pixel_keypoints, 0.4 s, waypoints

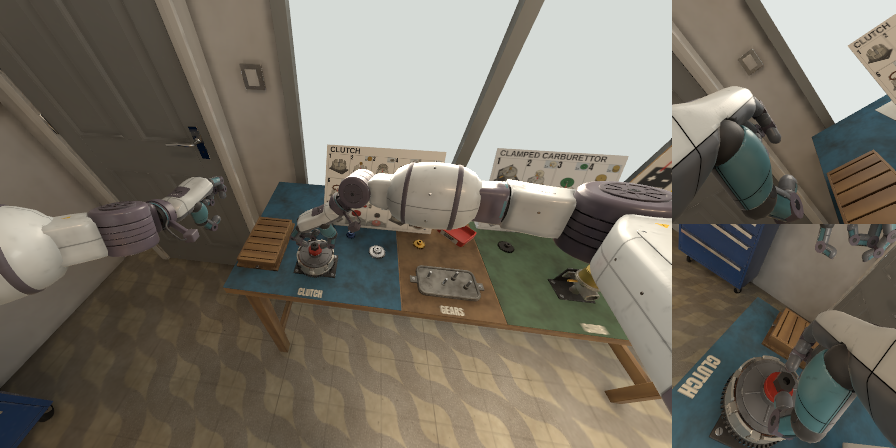R -68 70 707, -3 70 71, -99 -11 6, 18, tips 24 31 134, 25 85 135, 9 54 93. L -334 -46 647, 6 26 96, -10 96 -25, 31, tips 24 -22 135, 24 -94 137, 8 -55 93. Base. Head 6 46. Camera 648, 0 -70 -72

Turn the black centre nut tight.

R471497488482538489467536491t500499500i500501500m500500500 L356450501t500500500i500500499m500500500 B500500500 E499500
